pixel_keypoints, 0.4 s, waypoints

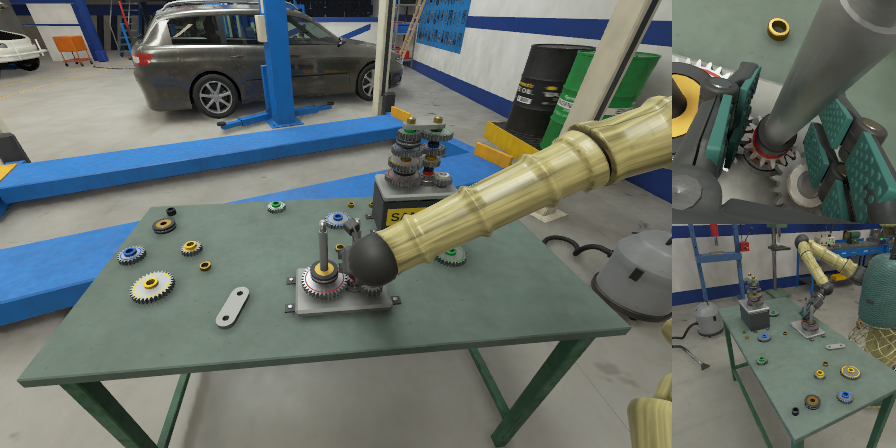R 46 87 716, -7 13 99, 100 -5 8, 45. Base. Head -11 35. Camera 583, 0 -82 -58

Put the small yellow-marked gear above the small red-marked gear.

R531467330504486359539483361 B500500500
